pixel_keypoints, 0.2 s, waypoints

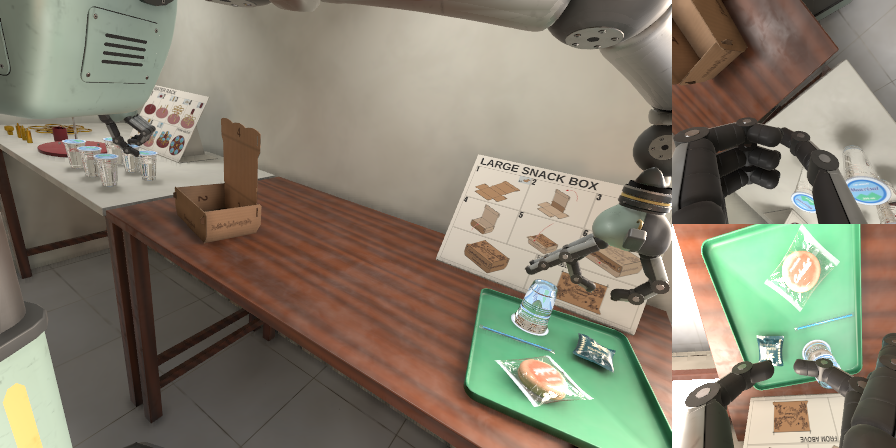R 424 113 553, -15 93 33, -81 -31 49, 19, tips 0 -19 129, 23 103 129, 0 18 130, -23 100 132. L -564 -206 970, 17 86 48, -98 20 -2, 0, tips 0 0 145, 23 -11 108, 0 -11 108, -23 -11 108. Base. Camera 400, 13 -92 -38

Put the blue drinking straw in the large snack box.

R790500504773613495745594513t500500500i500500500m500499500r500504496 L279324501296390500303388500t500500500i500500500m500500500r500500500 B500500500
